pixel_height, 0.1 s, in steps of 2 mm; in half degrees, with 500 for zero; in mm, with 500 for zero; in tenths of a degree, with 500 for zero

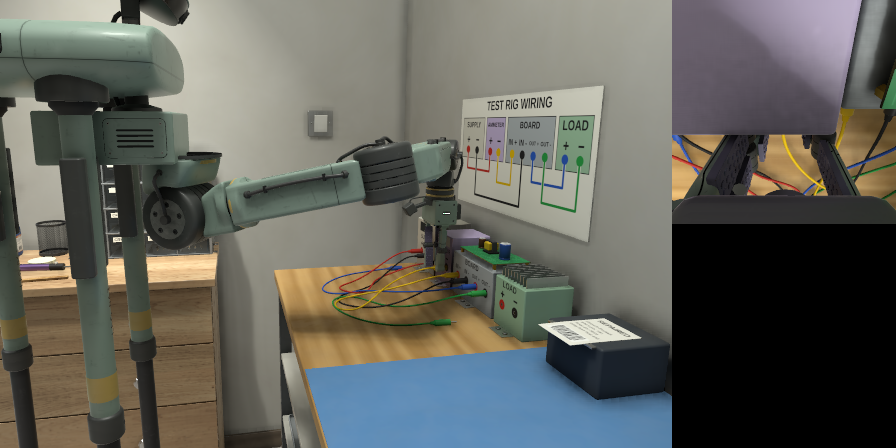R 234 314 1140, 0 100 0, 19 0 -98, 26. Base. Camera 1194, 0 19 98, 100 0 0

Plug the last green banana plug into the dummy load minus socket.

R433251454500500500500
